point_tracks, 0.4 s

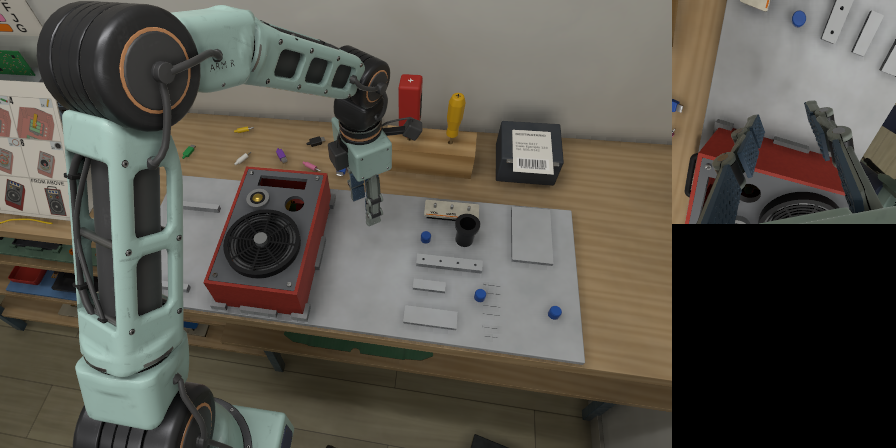R 53 -38 903, 8 57 82, 40 73 -55, 52. Base. Camera 862, -9 -56 -82
0: (361.4, 156.6, 0.805)
1: (355.8, 187.9, 0.923)
2: (373.0, 216.2, 0.884)
base: (0.000, 0.000, 0.000)

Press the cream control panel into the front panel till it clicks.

0: (416.9, 151.8, 0.835)
1: (412.1, 180.9, 0.953)
2: (416.4, 211.4, 0.913)
